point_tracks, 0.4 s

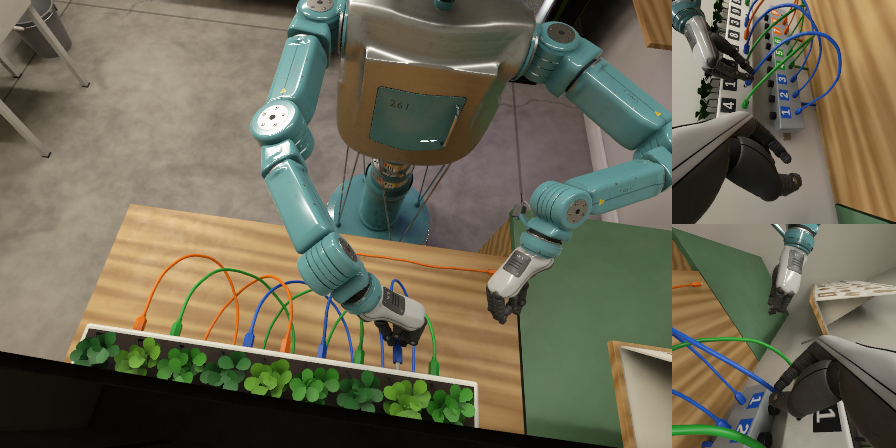R 105 198 675, 5 74 67, 99 8 -15, 0, tips 15 38 124, 16 56 126, 7 45 63. L 323 166 742, 26 81 53, 85 -45 26, 8, tips 15 -30 124, 15 -64 126, 6 -44 74. Base. Camera 975, 3 -44 -90
0: (401.4, 295.6, 0.595)
1: (390.8, 338.6, 0.677)
2: (402.7, 340.0, 0.674)
3: (0.015, 0.038, 0.124)
4: (0.016, 0.056, 0.126)
5: (0.007, 0.045, 0.063)
10: (506.0, 263.7, 0.679)
11: (513.7, 308.4, 0.746)
12: (502.5, 316.0, 0.738)
13: (0.015, -0.030, 0.124)
14: (0.015, -0.064, 0.126)
15: (0.006, -0.044, 0.074)
base: (0.000, 0.000, 0.000)

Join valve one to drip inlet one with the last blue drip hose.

0: (401.0, 295.7, 0.595)
1: (390.8, 338.8, 0.677)
2: (402.7, 340.2, 0.673)
3: (0.016, 0.045, 0.122)
4: (0.017, 0.049, 0.123)
5: (0.007, 0.044, 0.064)
10: (506.7, 263.6, 0.676)
11: (514.9, 307.8, 0.744)
12: (503.9, 315.7, 0.737)
13: (0.015, -0.031, 0.124)
